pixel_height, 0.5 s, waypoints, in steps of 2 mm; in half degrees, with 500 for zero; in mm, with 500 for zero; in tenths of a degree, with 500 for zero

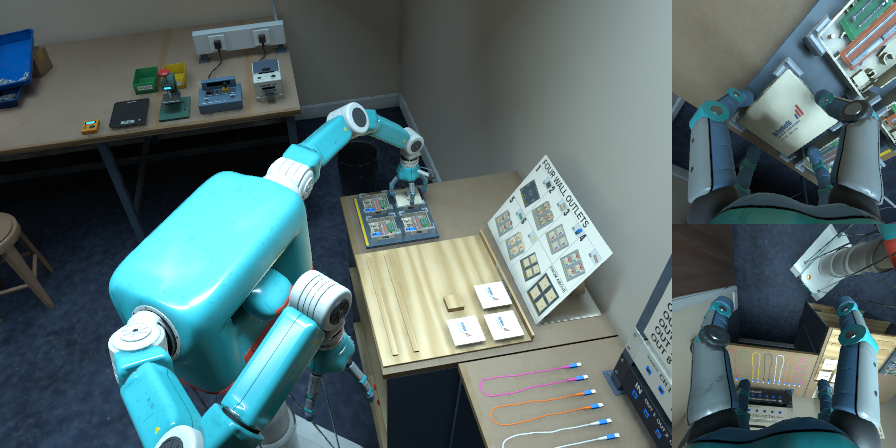R -65 856 517, 0 100 0, 47 0 88, 126, tips 0 -73 123, 72 0 123, 0 72 123, -72 0 123. L 166 1294 1498, 0 100 0, 14 0 -99, 87, tips 0 50 124, 50 0 123, 0 -50 123, -50 0 123. Base. Camera 2170, -5 69 72, 100 7 0

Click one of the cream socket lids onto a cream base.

R330378657500500500500 L413188434500500500501t500500500i500500500m500500500r500500500 B501500500
